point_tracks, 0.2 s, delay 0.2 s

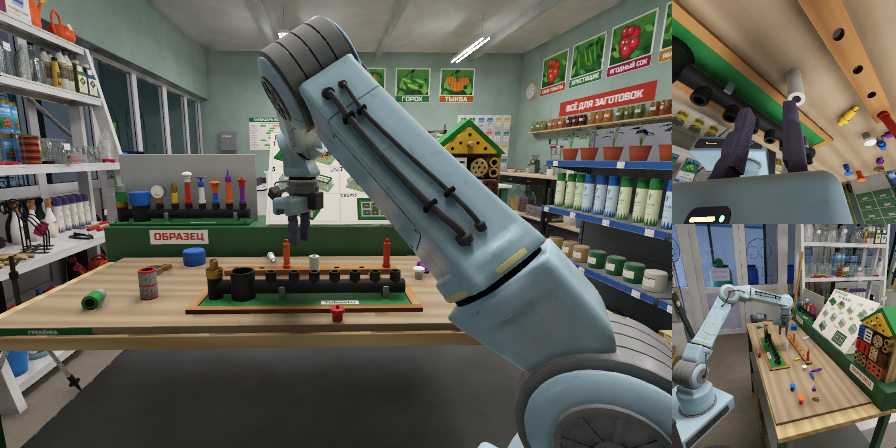R -70 24 765, 0 98 18, 48 -16 86, 30. Base. Camera 288, 0 -98 -18
0: (301.3, 177.9, 0.743)
1: (295.7, 236.4, 0.744)
2: (308.6, 232.0, 0.786)
base: (0.000, 0.000, 0.000)

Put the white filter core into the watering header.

0: (312.9, 186.1, 0.761)
1: (309.2, 243.3, 0.760)
2: (317.3, 238.3, 0.807)
